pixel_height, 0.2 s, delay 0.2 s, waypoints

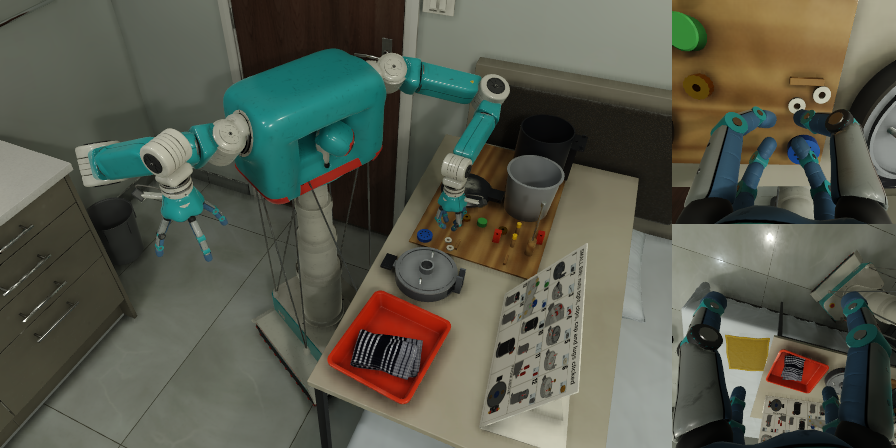R -326 789 788, 0 100 0, 81 0 59, 126, tips 0 -73 123, 72 0 123, 0 72 123, -72 0 123. L 312 1173 1199, 2 100 -3, 36 -4 -93, 28, tips 0 22 123, 19 0 123, 0 -20 123, -20 0 123. Base. Camera 1239, -2 70 72, 100 3 0

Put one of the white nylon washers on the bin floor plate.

R191235450i500500500r500500500 L449223066503504503509t500504500i506500500m500495500r494500500 B500500500
